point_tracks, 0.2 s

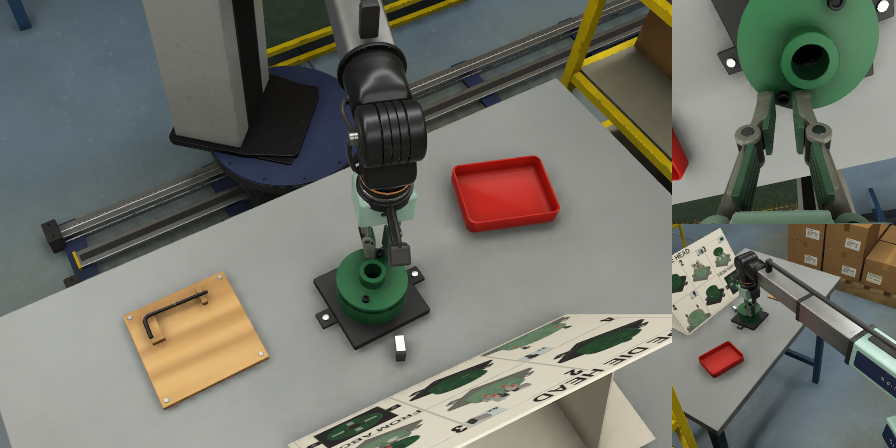R 58 28 1033, -1 56 83, -98 16 -11, 14. Base. Camera 944, 1 -56 -83
0: (383.1, 190.7, 0.934)
1: (390.1, 241.7, 1.035)
2: (365.7, 245.7, 1.031)
base: (0.000, 0.000, 0.000)

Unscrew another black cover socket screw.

0: (387.2, 191.1, 0.933)
1: (392.7, 249.4, 1.028)
2: (370.5, 238.8, 1.037)
